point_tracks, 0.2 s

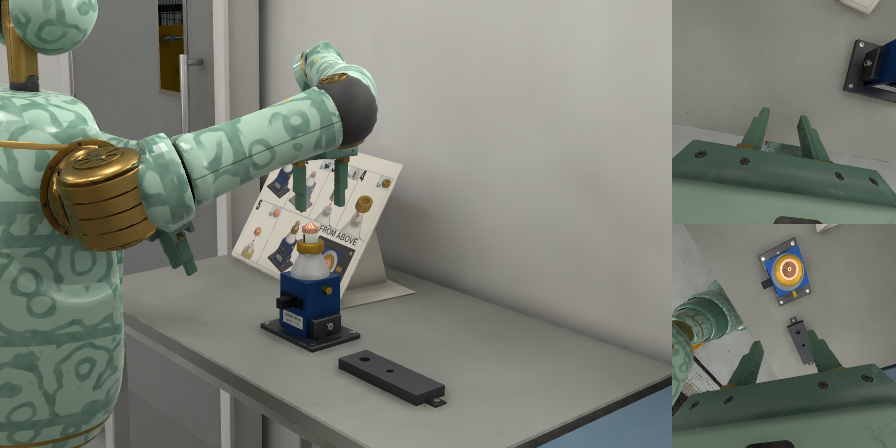R -25 -37 1569, -1 96 26, 87 -12 48, 60. L -277 73 1760, 27 84 47, 64 21 -74, 40. Base. Camera 626, 1 -97 -25
0: (319.8, 126.1, 1.538)
1: (297.2, 202.8, 1.550)
2: (340.9, 197.2, 1.589)
10: (158.3, 206.8, 1.704)
11: (190.6, 267.2, 1.738)
12: (173.2, 259.4, 1.782)
base: (0.000, 0.000, 0.000)

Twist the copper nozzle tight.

0: (321.1, 123.4, 1.525)
1: (298.5, 200.8, 1.536)
2: (342.5, 195.4, 1.575)
10: (158.4, 206.8, 1.704)
11: (190.7, 267.3, 1.738)
12: (173.3, 259.4, 1.783)
